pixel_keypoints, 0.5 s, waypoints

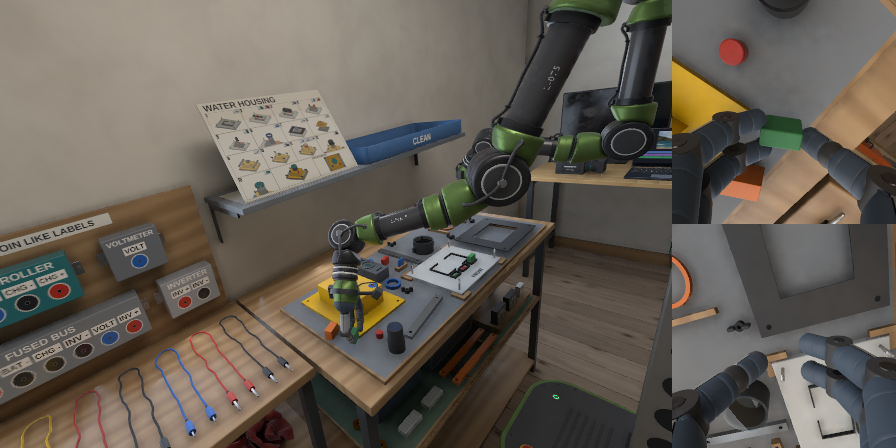R 490 -75 1173, 16 92 35, 52 22 -83, 23, tips 0 -21 145, 12 20 147, -12 20 146. L 42 266 782, 16 92 37, -29 40 -87, 21, tips 0 19 145, 12 -22 147, -12 -16 146. Base. Camera 586, -16 -92 -35

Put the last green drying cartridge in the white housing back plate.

R630421500624467504637470496t500501500i500499500m500500500 L554546586557609593560601571t500488496i500513495m500504498 B500500500
